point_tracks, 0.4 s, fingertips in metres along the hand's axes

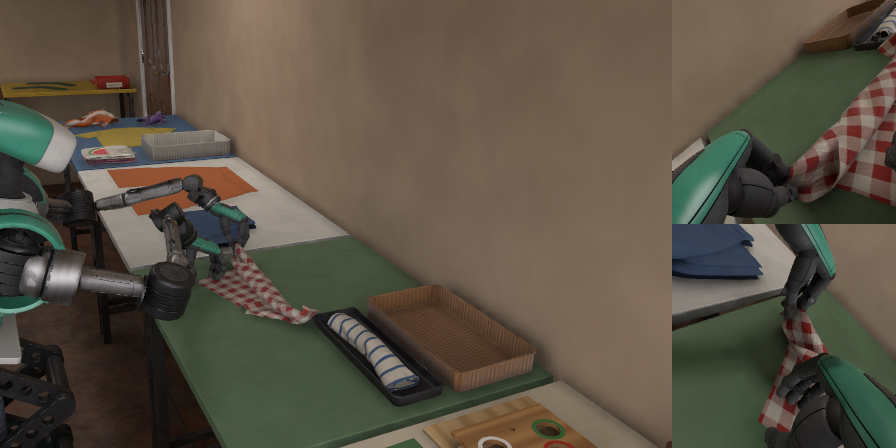R -354 140 1818, -4 94 34, 73 -21 66, 34, tips 15 22 124, 21 72 125, 4 71 125, -12 72 121, -28 73 109. L -283 68 1942, 11 98 14, -99 10 2, 0, tips 16 -42 125, 25 -51 126, 5 -46 124, -13 -47 122, -28 -49 109. Base. Camera 768, 3 -94 -33
0: (201.4, 233.5, 1.777)
1: (194.0, 278.0, 1.800)
2: (211.4, 272.7, 1.836)
3 thumb: (0.015, 0.022, 0.124)
4 index: (0.021, 0.072, 0.125)
5 middle: (0.004, 0.071, 0.125)
6 ring: (-0.012, 0.072, 0.121)
7 little: (-0.028, 0.073, 0.109)
10: (230.8, 205.2, 1.926)
11: (232.7, 247.0, 1.942)
12: (239.6, 246.3, 1.942)
13 thumb: (0.016, -0.042, 0.125)
14 index: (0.025, -0.051, 0.126)
15 middle: (0.005, -0.046, 0.124)
16 ring: (-0.013, -0.047, 0.122)
17 little: (-0.028, -0.049, 0.109)
base: (0.000, 0.000, 0.000)

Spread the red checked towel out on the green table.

0: (201.2, 235.9, 1.780)
1: (193.8, 280.3, 1.803)
2: (211.1, 275.0, 1.838)
7 little: (-0.028, 0.073, 0.110)
10: (230.8, 205.2, 1.926)
11: (232.7, 247.1, 1.943)
12: (239.6, 246.4, 1.942)
13 thumb: (0.018, -0.070, 0.112)
14 index: (0.019, -0.034, 0.119)
15 middle: (0.005, -0.040, 0.121)
16 ring: (-0.013, -0.048, 0.122)
17 little: (-0.028, -0.050, 0.109)
